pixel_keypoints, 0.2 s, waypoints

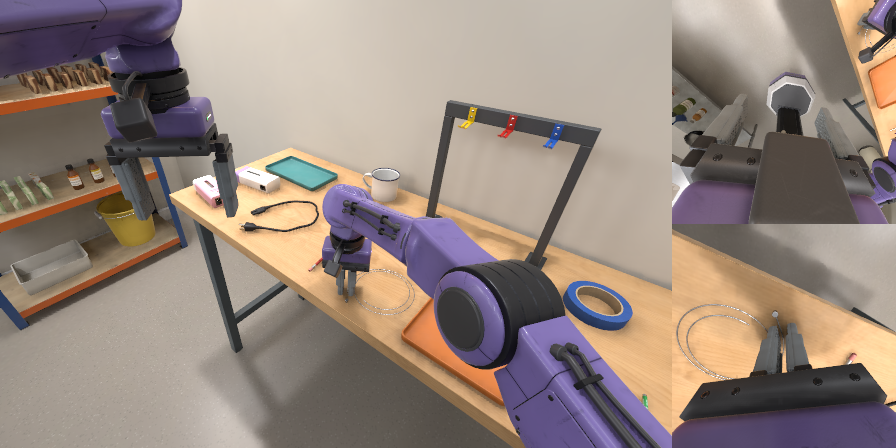R 22 139 729, 0 82 58, -99 -8 11, 12. L -182 -23 409, 0 82 57, 100 -4 5, 94. Camera 543, 0 -82 -57

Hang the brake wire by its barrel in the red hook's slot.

R510531504516595504502593504 L322323501
